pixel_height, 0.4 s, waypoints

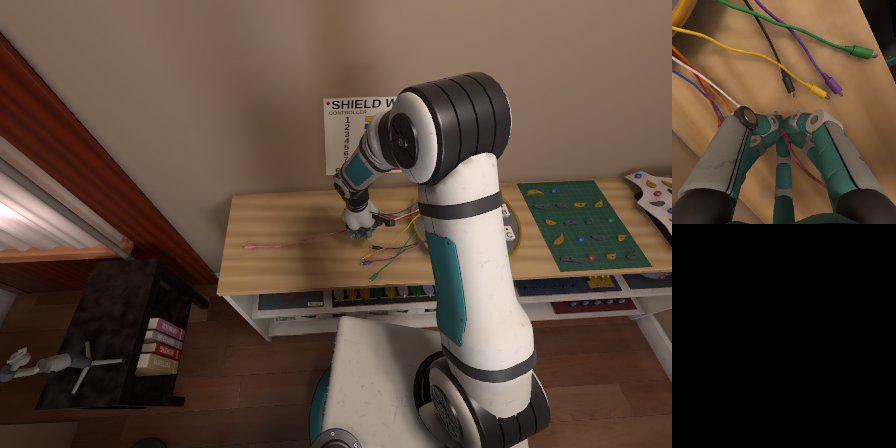R 90 794 473, 21 98 1, -98 21 -6, 9, tips 0 -14 144, 10 -4 143, 7 9 143, -8 10 143, -11 -4 143. Base. Camera 864, 0 85 53, 100 0 0

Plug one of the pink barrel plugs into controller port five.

R376223100508513508491t500509494i486505490m491488490r509488490l514505491 B500500500
